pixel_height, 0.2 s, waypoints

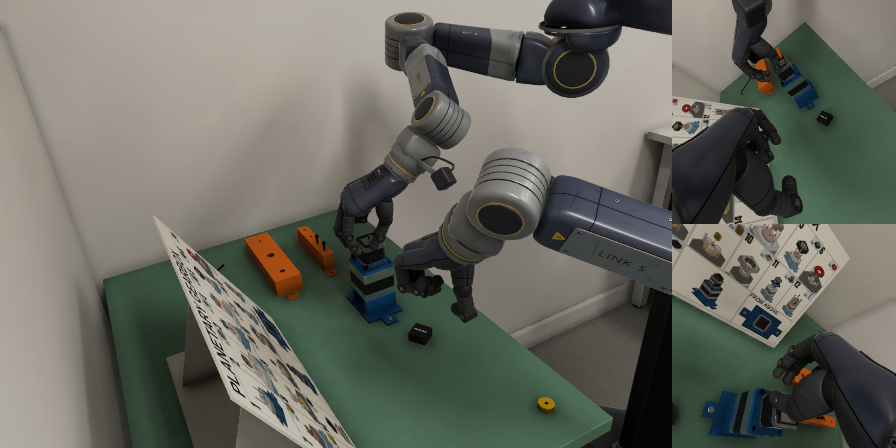R 7 455 770, -9 99 14, -98 -6 -20, 14, tips 15 32 125, 24 61 125, 6 61 125, -10 40 66, -22 39 59. L 99 436 567, 0 100 0, 52 0 -85, 27, tips 16 -18 107, 16 -76 108, 6 -44 74, -10 -40 66, -22 -39 60. Base. Camera 607, -4 47 88, 100 9 0

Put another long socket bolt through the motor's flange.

R364240159500500500501t500500500i500500500m500500500r500500500l500500500 L440304171500500500501t500500500m500500500r500500500l500500500 B500500500
